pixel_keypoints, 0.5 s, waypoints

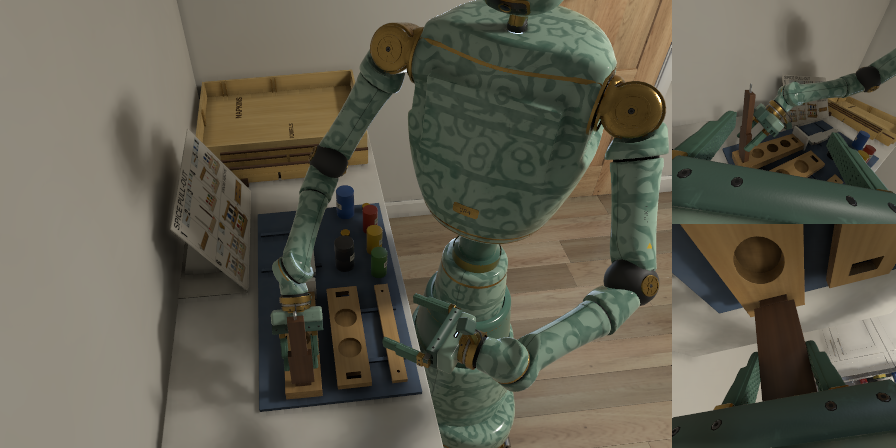R -77 309 1298, 9 100 0, 100 -9 4, 51. L 132 185 1121, -83 -28 48, 55 -59 59, 110. Base. Camera 1250, -3 -71 -70

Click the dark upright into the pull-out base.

R460629503450711504478707503 L626679500
